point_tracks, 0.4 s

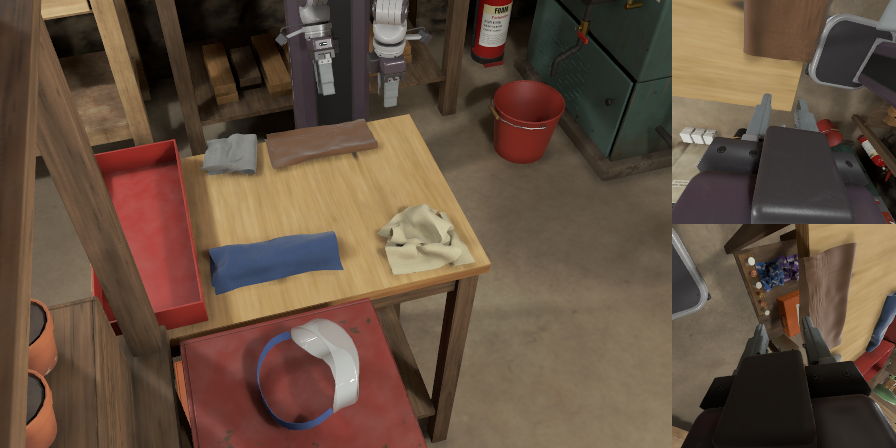R -24 -329 1694, 14 95 29, 21 25 -94, 50. L 118 -296 1600, 3 67 75, -24 -72 65, 35. Base. Camera 1874, -3 -68 -74
0: (317.7, 37.3, 1.660)
1: (322.3, 86.8, 1.727)
2: (328.0, 88.9, 1.661)
10: (388.0, 49.9, 1.511)
11: (382.9, 87.2, 1.618)
12: (390.0, 101.6, 1.582)
base: (0.000, 0.000, 0.000)

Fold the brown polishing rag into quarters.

0: (320.9, 41.1, 1.671)
1: (326.3, 91.5, 1.731)
2: (331.8, 91.1, 1.660)
10: (383.7, 57.4, 1.498)
11: (378.8, 94.7, 1.605)
12: (385.8, 109.4, 1.569)
